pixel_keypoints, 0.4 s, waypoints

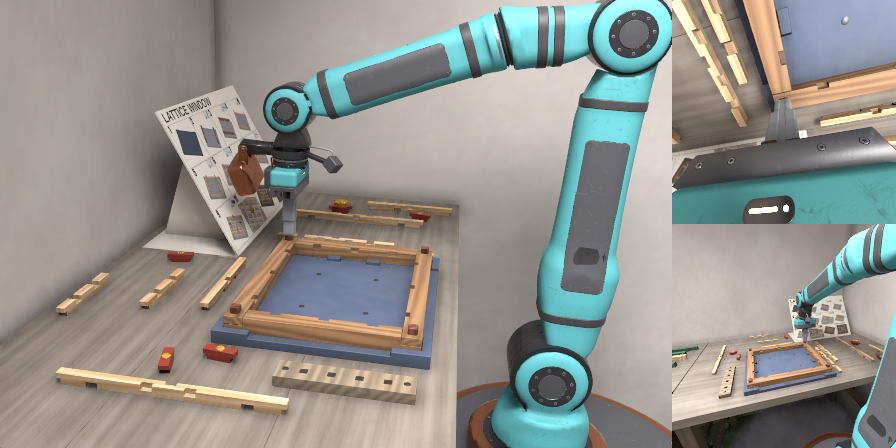R -87 8 1221, -4 95 32, -18 31 -93, 0. Camera 1264, 4 -95 -32

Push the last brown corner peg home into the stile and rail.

R454406503454497503452502503
